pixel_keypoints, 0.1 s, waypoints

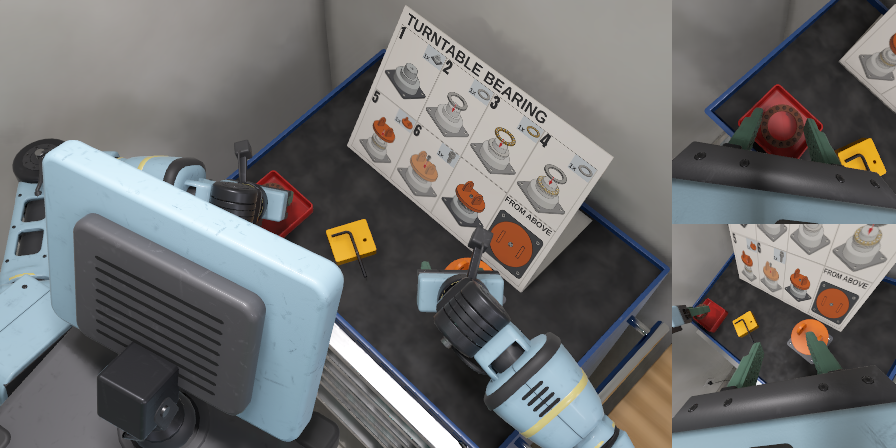R 166 68 1222, 0 -23 97, 100 2 0, 60. L -116 -53 1459, 20 -14 97, 97 19 -17, 58. Base. Camera 1332, -6 -45 -89

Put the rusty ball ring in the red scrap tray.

R623606500 L419478525456471523419459522
